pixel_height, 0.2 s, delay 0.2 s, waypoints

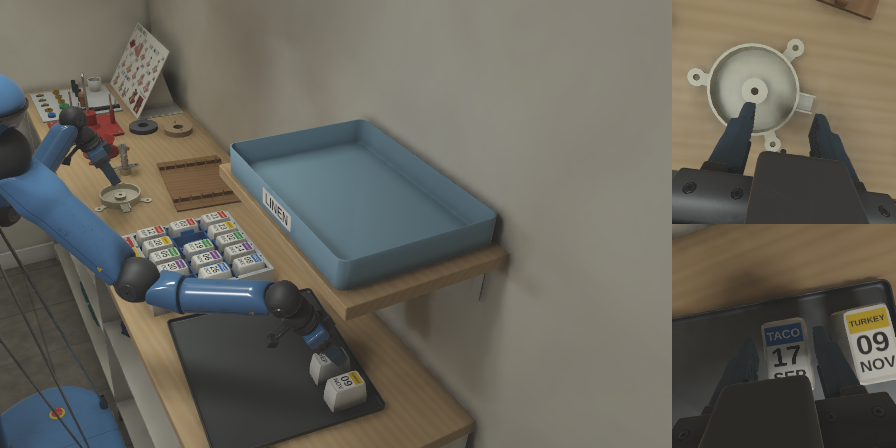R 57 1062 1128, 51 83 23, 41 0 -91, 55. L -634 1030 1823, 34 92 20, 51 0 -86, 55. Base. Camera 1141, 3 54 84, 100 -6 0

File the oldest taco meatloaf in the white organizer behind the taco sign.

R333352069500499500491 L111175111 B500500500
